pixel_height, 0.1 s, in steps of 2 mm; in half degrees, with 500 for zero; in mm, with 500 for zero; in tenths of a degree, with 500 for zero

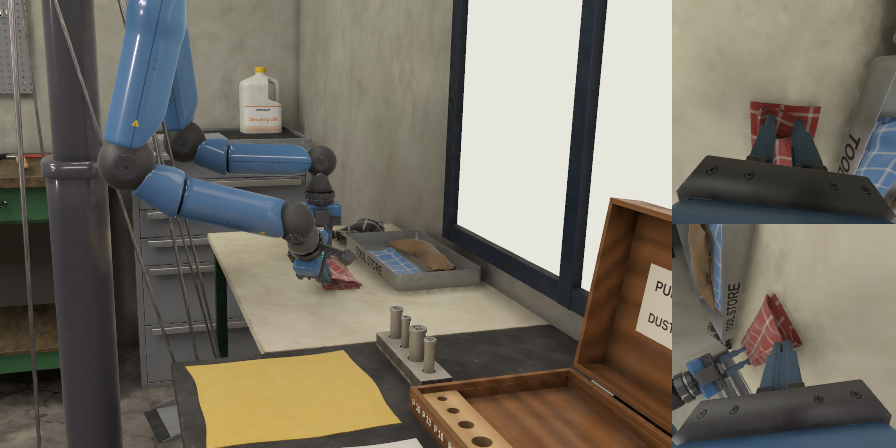R -20 459 1490, 24 68 70, -22 73 -64, 2. L -32 471 1718, 0 100 0, 99 0 13, 25. Base. Camera 1289, 0 23 97, 100 -1 0

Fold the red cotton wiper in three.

R323275415500500500498 L319253408 B500500500
